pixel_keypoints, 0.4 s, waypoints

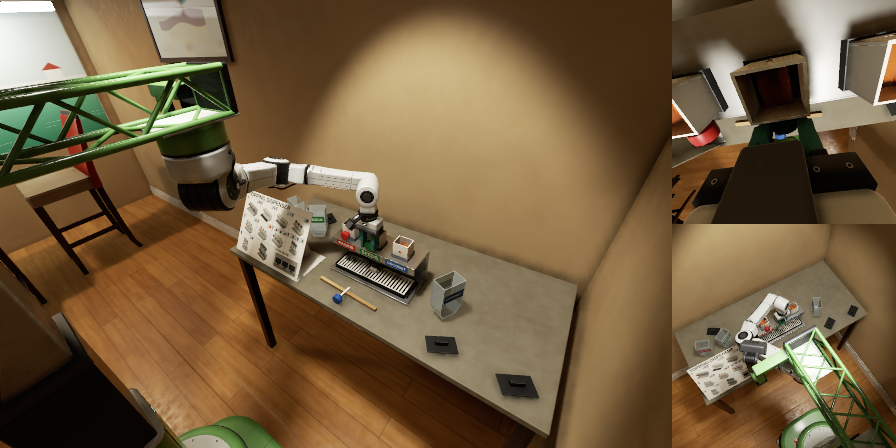R 124 79 1126, 8 83 55, 78 29 -55, 36. Base. Camera 890, -8 -83 -55

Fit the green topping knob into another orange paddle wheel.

R531490500527526498537532504 B500500500
